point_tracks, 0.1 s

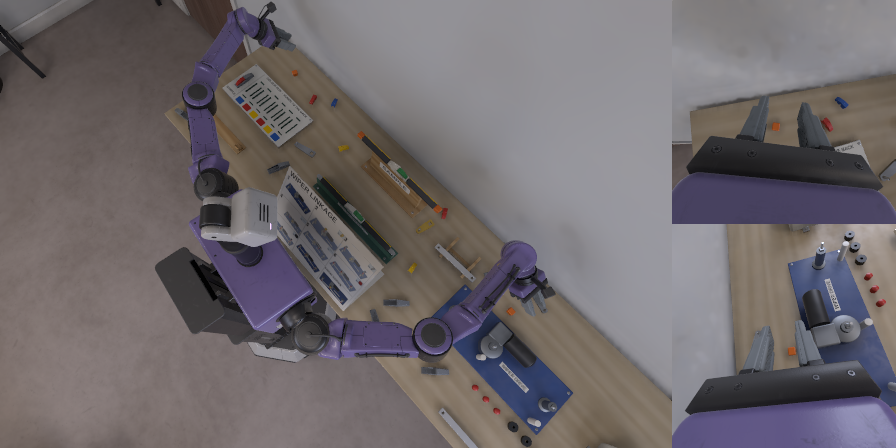R 584 242 1116, 46 75 47, -79 59 -18, 32. L -175 -683 1426, 69 -3 72, 34 89 -30, 42. Base. Camera 2102, -1 -31 -95
0: (524.6, 277.4, 1.060)
1: (540.1, 299.9, 1.120)
2: (527.8, 311.1, 1.111)
10: (261.7, 30.3, 1.340)
11: (290.9, 47.2, 1.417)
12: (285.8, 34.9, 1.436)
base: (0.000, 0.000, 0.000)

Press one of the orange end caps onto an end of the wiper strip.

0: (521.1, 278.7, 1.081)
1: (536.4, 300.7, 1.141)
2: (524.4, 311.7, 1.132)
10: (263.0, 35.1, 1.361)
11: (291.6, 51.6, 1.439)
12: (286.6, 39.4, 1.457)
